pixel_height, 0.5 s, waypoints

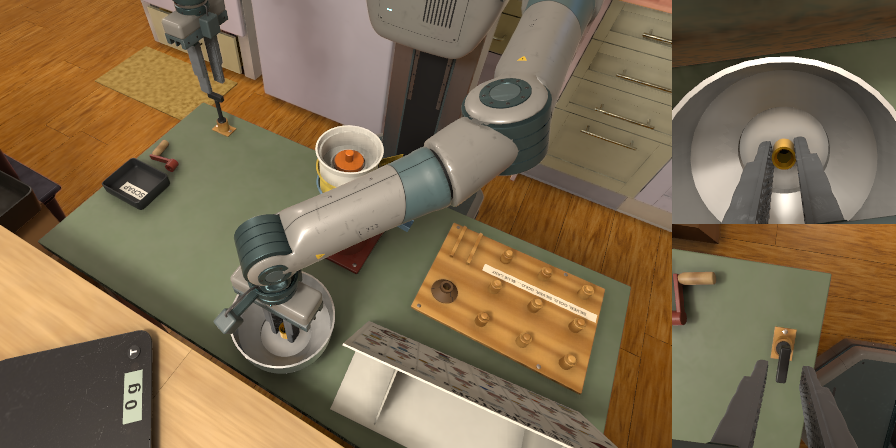R -266 584 800, 0 100 0, 50 0 87, 32. L -77 700 273, 0 100 0, -87 0 49, 21. Base. Camera 716, 1 82 58, 100 -2 0

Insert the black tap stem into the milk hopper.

R211081131500500500500 L283319055500500501489 B500500500
